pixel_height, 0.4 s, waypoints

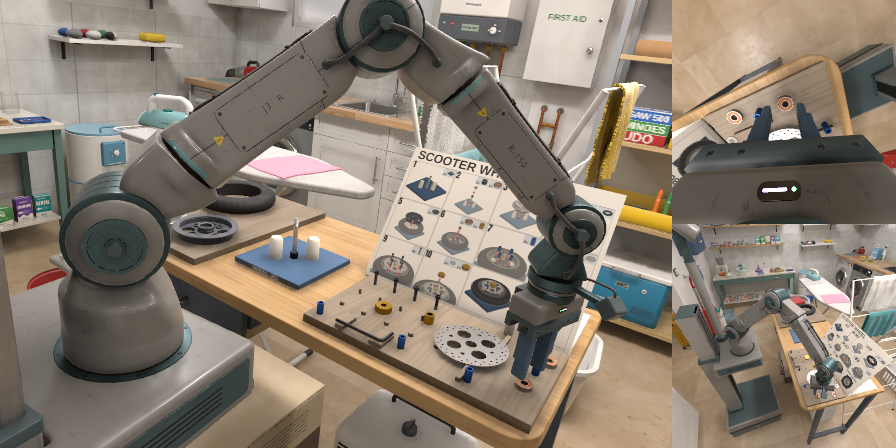R 330 428 626, 0 100 0, -83 -1 -56, 36. Base. Camera 482, 4 35 94, 99 -10 0

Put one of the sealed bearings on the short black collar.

R525377032 B500500500
